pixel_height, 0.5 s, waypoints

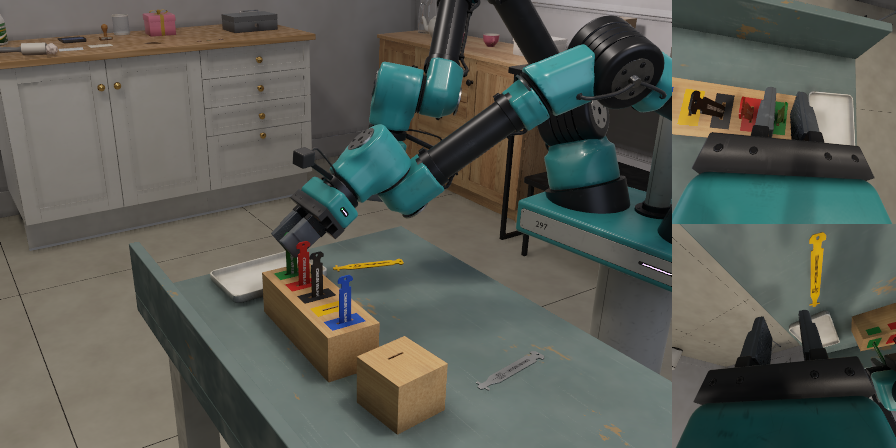R 67 450 1224, -19 98 -7, 21 -3 -98, 36. L -76 444 990, -72 57 -39, -48 0 88, 22. Camera 571, 0 39 92, 100 1 0

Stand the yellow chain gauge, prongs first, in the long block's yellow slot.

R374191119 L320200187500501499520
